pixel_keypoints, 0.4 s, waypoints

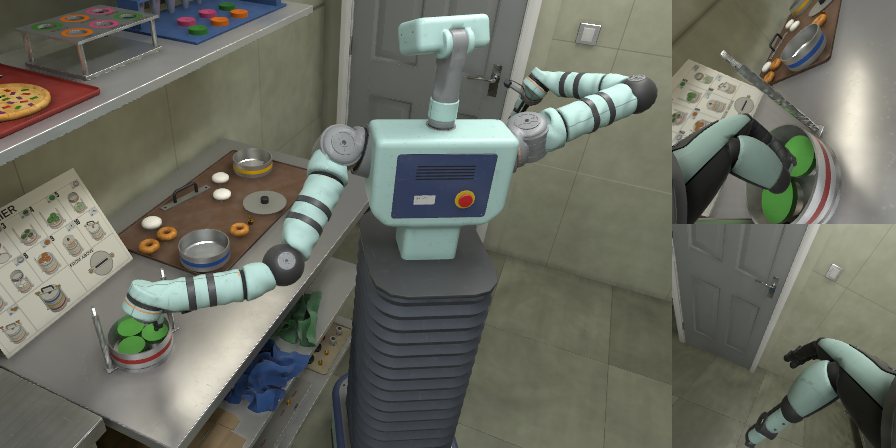R 577 -347 1780, -32 65 69, 56 -46 69, 81, tips 13 -10 103, 18 89 104, 3 90 105. L -417 242 1269, -4 82 57, 43 53 -73, 0, tips 23 -42 71, 14 -43 105, 5 -38 67. Base. Camera 1884, 4 -82 -57

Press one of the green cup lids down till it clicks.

R696295500670347500680332500 L312594498321655500319646500t495505497i501504499m500501495 B500500500
